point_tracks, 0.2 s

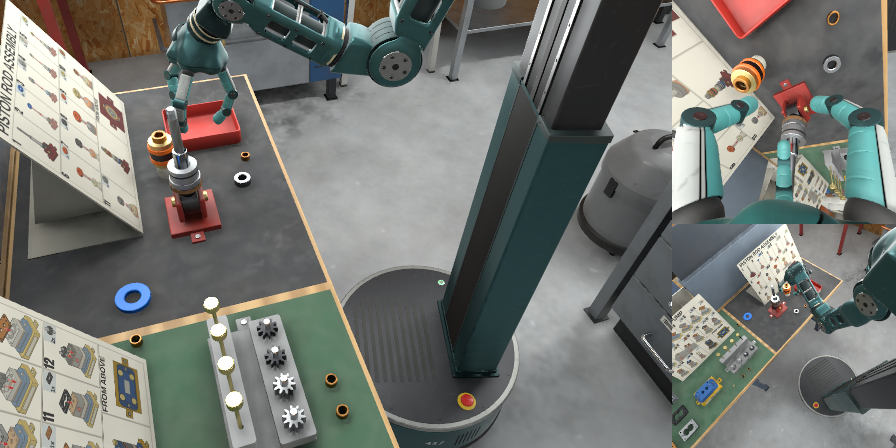R -254 -194 992, -22 80 56, 75 51 -42, 70, tips 0 -43 152, 38 22 152, -38 22 152. Camera 1609, 4 -68 -73
0: (197.7, 48.3, 0.925)
1: (176.1, 103.3, 1.012)
2: (208.6, 124.9, 0.973)
3: (0.000, -0.043, 0.152)
4: (0.038, 0.022, 0.152)
5: (-0.038, 0.022, 0.152)

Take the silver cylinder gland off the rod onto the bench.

0: (222.1, 61.8, 0.915)
1: (190.0, 117.9, 0.987)
2: (224.1, 140.4, 0.948)
